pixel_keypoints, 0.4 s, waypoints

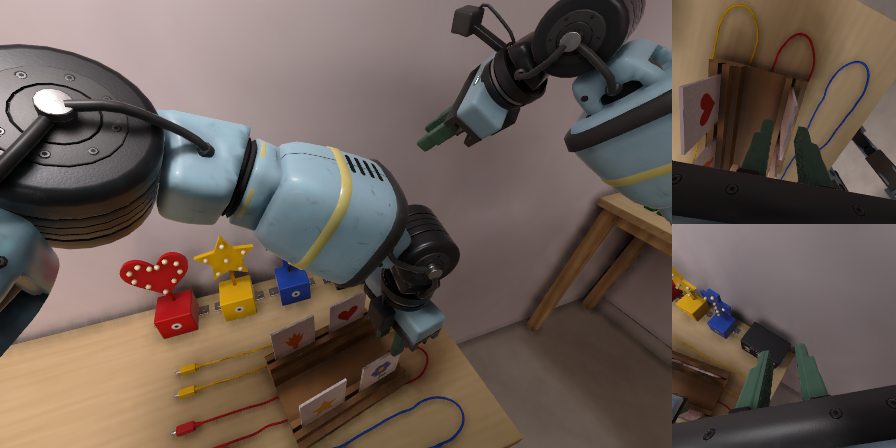R 147 -138 459, -41 21 89, 48 -78 41, 25. L 87 183 473, -3 77 64, 50 57 -65, 25. Base. Camera 1357, 0 -79 -61

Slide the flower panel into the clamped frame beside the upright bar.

R662294500 L567635560563712553547678550 B500500500
